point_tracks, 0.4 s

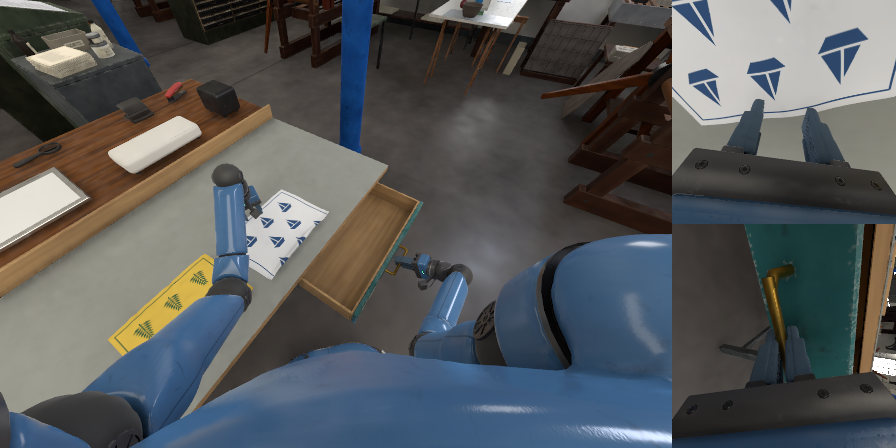R 252 148 898, -73 -10 68, -41 -72 -55, 11. L -306 -40 822, -4 40 92, -86 45 -23, 46. Base. Head -11 55. Camera 1542, 0 -57 -82
0: (427.9, 267.0, 0.817)
1: (398.7, 262.3, 0.907)
2: (396.8, 257.5, 0.890)
10: (240.1, 195.4, 0.712)
11: (242.8, 216.1, 0.814)
12: (259.9, 208.1, 0.829)
base: (0.000, 0.000, 0.000)
head: (-0.197, 0.962)

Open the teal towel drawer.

0: (431.3, 268.4, 0.812)
1: (401.3, 262.6, 0.899)
2: (400.0, 259.5, 0.888)
10: (240.2, 195.5, 0.710)
11: (242.9, 216.1, 0.812)
12: (260.0, 208.1, 0.828)
